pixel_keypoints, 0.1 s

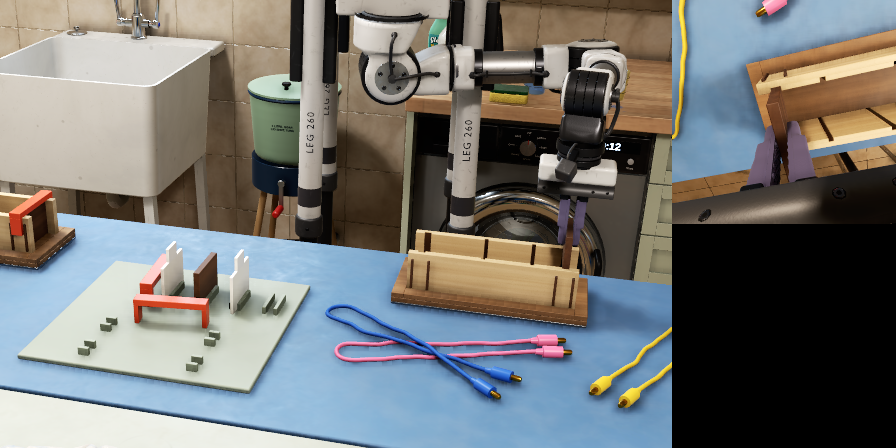R 357 18 1501, -2 92 39, -98 -11 19, 9. Base. Camera 721, 2 -92 -39

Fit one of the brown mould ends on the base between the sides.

R739411502737522502723520501 B500500500
